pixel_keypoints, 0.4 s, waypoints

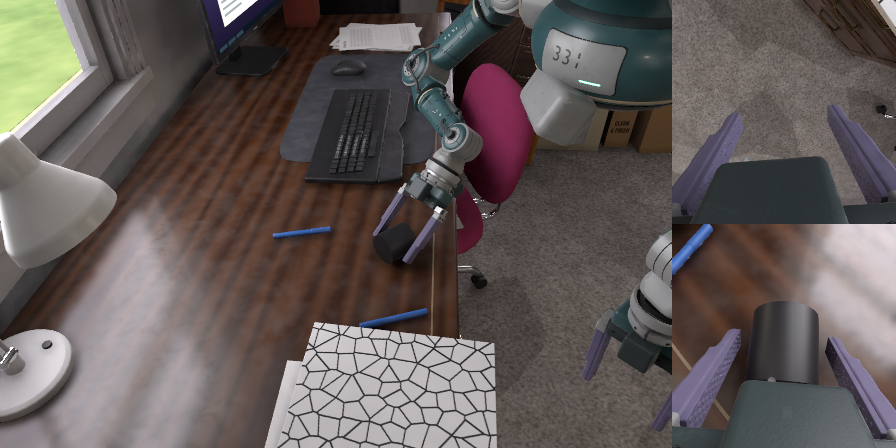R 111 39 1015, -53 83 18, -56 -50 66, 80. L 358 212 656, 7 76 64, -62 -47 63, 80. Camera 1486, -7 -76 -64

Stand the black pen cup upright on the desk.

R591451500565539517549519484
